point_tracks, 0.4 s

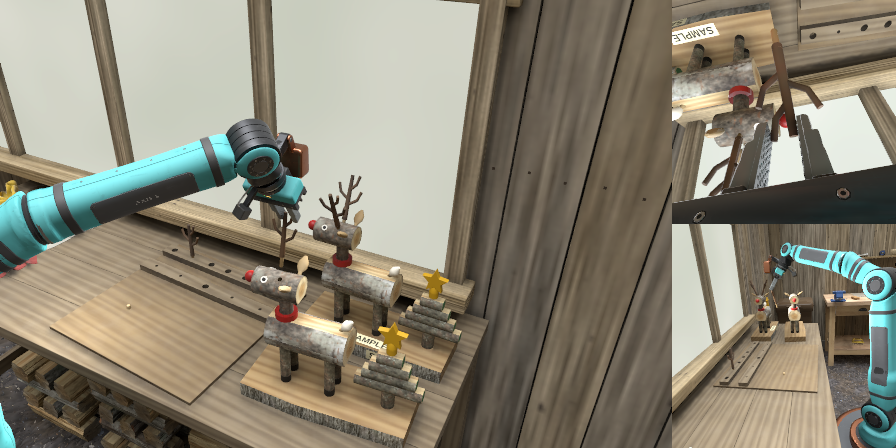R -100 -20 1185, 21 50 84, -91 -23 36, 25. Base. Camera 930, 1 -86 -50
0: (269.8, 181.1, 1.084)
1: (296.7, 215.7, 1.177)
2: (278.0, 211.0, 1.193)
base: (0.000, 0.000, 0.000)

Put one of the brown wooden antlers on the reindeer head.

0: (282.1, 160.6, 0.994)
1: (301.3, 205.0, 1.084)
2: (291.7, 203.0, 1.091)
